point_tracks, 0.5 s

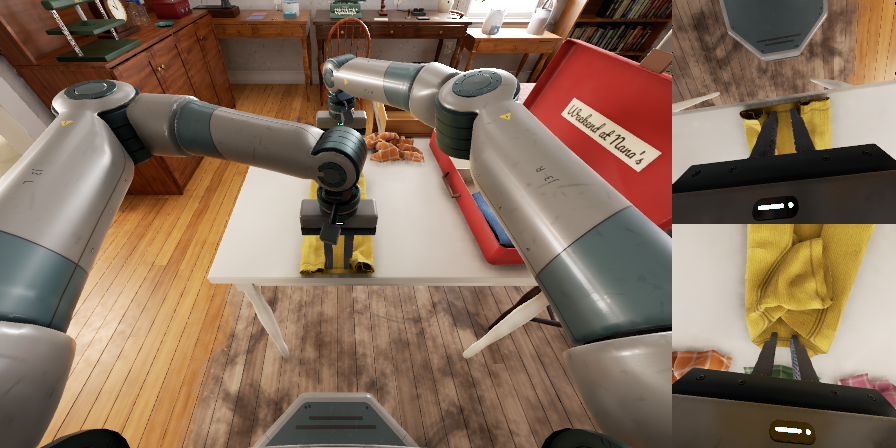R 14 -173 774, 0 67 74, -100 0 0, 25. L 5 82 546, 0 67 74, -100 0 0, 23. Base. Head 0 48. Camera 476, 0 -67 -75
0: (340.0, 129.7, 0.685)
1: (346.8, 166.5, 0.774)
2: (332.3, 166.6, 0.774)
10: (337.6, 224.1, 0.456)
11: (327.5, 261.0, 0.546)
12: (347.3, 260.9, 0.546)
base: (0.000, 0.000, 0.000)
head: (-0.001, 0.838)

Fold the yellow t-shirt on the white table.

0: (340.2, 130.5, 0.686)
1: (346.2, 167.2, 0.776)
2: (333.3, 167.3, 0.776)
10: (337.6, 224.7, 0.458)
11: (328.3, 261.4, 0.547)
12: (346.4, 261.4, 0.547)
